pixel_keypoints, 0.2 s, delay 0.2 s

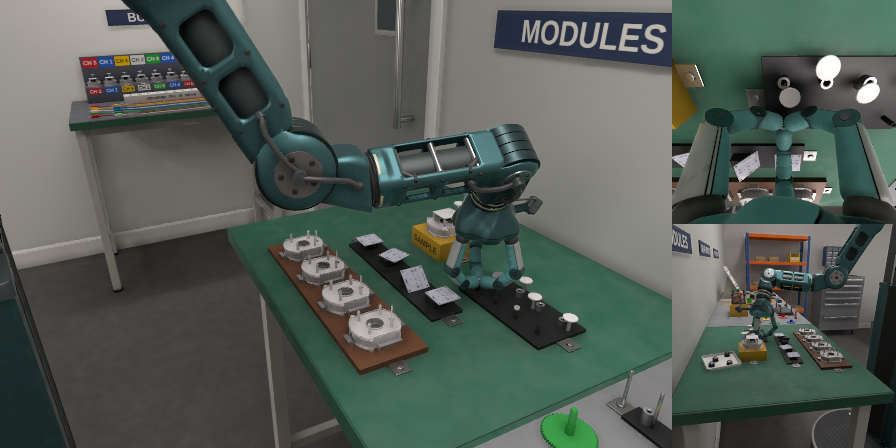R 223 97 772, 2 91 42, -9 42 -90, 4, tips 0 -11 136, 8 5 135, -9 5 136. Base. Camera 429, -2 -91 -42

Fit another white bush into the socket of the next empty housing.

R645472494637574492638584497t500501499i498499498m502498498
